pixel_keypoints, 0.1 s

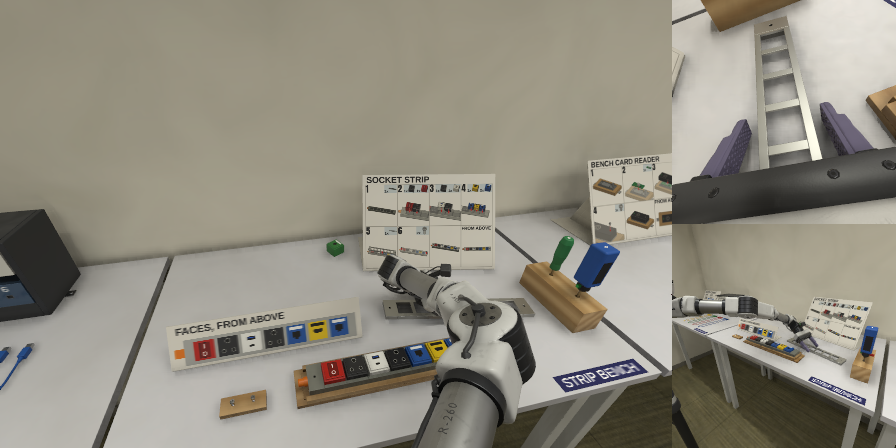R 326 221 836, 82 47 32, 3 52 -85, 77. Base. Camera 645, 0 -85 -53

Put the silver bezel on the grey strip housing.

R587593500615607483623633518 B500500500
